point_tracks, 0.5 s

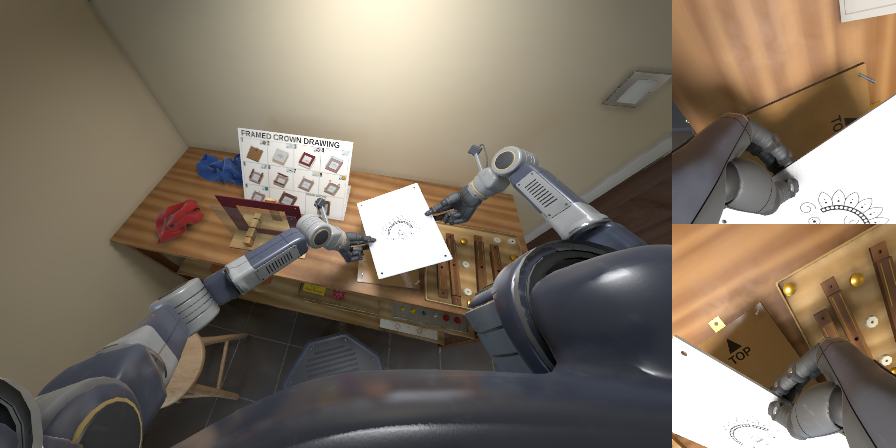R 288 -29 686, -85 39 36, 50 37 78, 0, tips 16 39 124, 24 51 126, 7 52 125, -10 43 56, -22 42 50. L 109 56 707, 95 -3 32, 26 -51 -82, 1, tips 15 -39 124, 23 -55 125, 6 -54 126, -10 -42 56, -22 -42 51. Base. Head -13 57. Camera 1556, 0 -54 -84
0: (470.9, 196.7, 0.643)
1: (428.6, 212.2, 0.679)
2: (429.7, 214.8, 0.694)
3: (0.016, 0.039, 0.124)
4: (0.024, 0.051, 0.126)
5: (0.007, 0.052, 0.125)
6: (-0.010, 0.043, 0.056)
7: (-0.022, 0.042, 0.050)
10: (333.4, 242.7, 0.669)
11: (370.8, 239.2, 0.698)
12: (368.3, 242.1, 0.715)
13: (0.015, -0.039, 0.124)
14: (0.023, -0.055, 0.125)
15: (0.006, -0.054, 0.126)
16: (-0.010, -0.042, 0.056)
17: (-0.022, -0.042, 0.051)
base: (0.000, 0.000, 0.000)
head: (-0.227, 1.000)

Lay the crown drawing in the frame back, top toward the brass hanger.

0: (465.6, 215.9, 0.668)
1: (424.0, 226.4, 0.721)
2: (425.8, 229.0, 0.735)
3: (0.017, 0.051, 0.120)
4: (0.021, 0.042, 0.123)
5: (0.006, 0.046, 0.121)
6: (-0.011, 0.043, 0.055)
10: (331.6, 233.6, 0.692)
11: (366.5, 239.2, 0.729)
12: (363.3, 241.6, 0.744)
13: (0.016, -0.050, 0.120)
14: (0.022, -0.049, 0.123)
15: (0.006, -0.047, 0.123)
16: (-0.010, -0.042, 0.057)
17: (-0.021, -0.041, 0.052)
head: (-0.225, 0.999)
